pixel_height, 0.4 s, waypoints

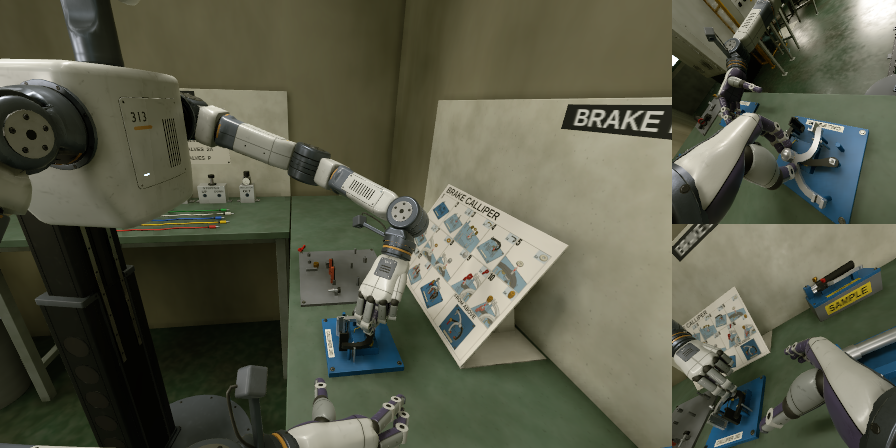R 41 390 307, 25 36 90, 96 0 -27, 96, tips 15 -12 123, 21 106 124, 4 106 125, -13 107 122, -28 104 102. L 83 407 488, 0 100 1, 54 -1 84, 22, tips 15 -28 124, 24 -65 125, 6 -66 125, -10 -41 62, -21 -39 57. Base. Camera 474, 1 37 93, 100 -2 0

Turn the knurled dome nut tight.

R357394083501502500500i500500500r500500500 L370319067499424500499t500500500i500500500m500500500r500500503l501500502 B500500500
